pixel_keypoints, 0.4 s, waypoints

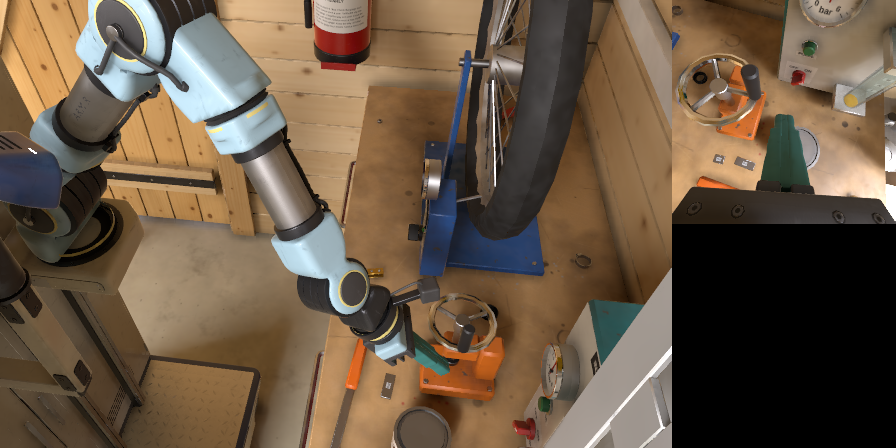R 152 206 822, 64 54 55, 1 71 -71, 0. Camera 1715, -1 -67 -74

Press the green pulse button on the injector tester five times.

R601714521651741514655760515
